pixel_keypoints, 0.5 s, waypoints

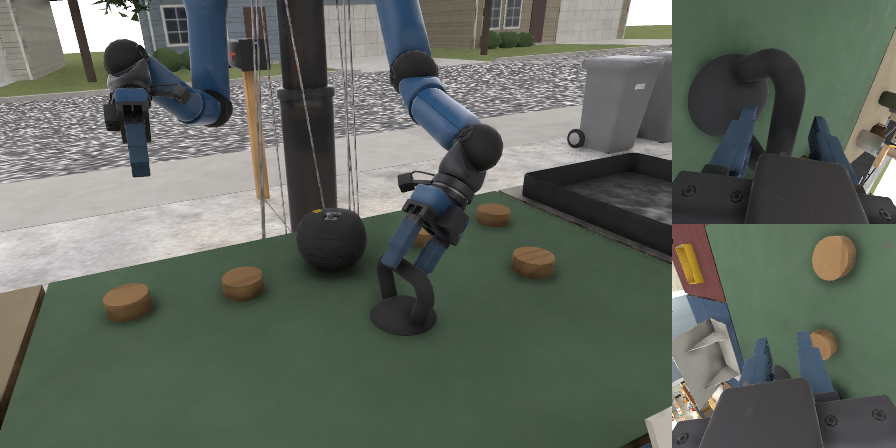R -331 -101 759, 26 90 -34, -30 41 86, 28. L 104 68 682, -53 84 -11, -66 -49 -57, 54. Camera 424, -4 -92 -40

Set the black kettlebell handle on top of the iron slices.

R297323500304398500306420500 L607467501561557518573572484
